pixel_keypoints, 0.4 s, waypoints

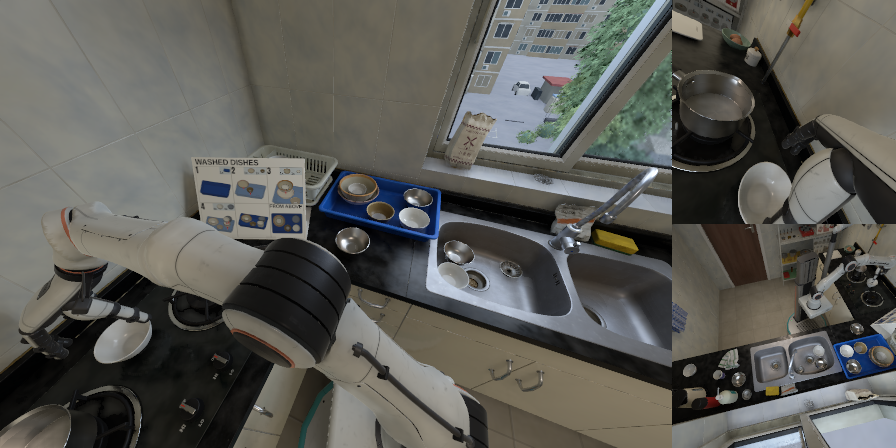R -532 246 511, 1 70 71, -91 30 -29, 133, tips 21 -11 176, 34 144 178, 9 144 178, -14 57 94, -30 55 85. Base. Camera 1480, 0 -71 -71

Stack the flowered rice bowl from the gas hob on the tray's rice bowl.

R250635605323648580248683596t500500500m500500500r500500499l500501499 B500500500
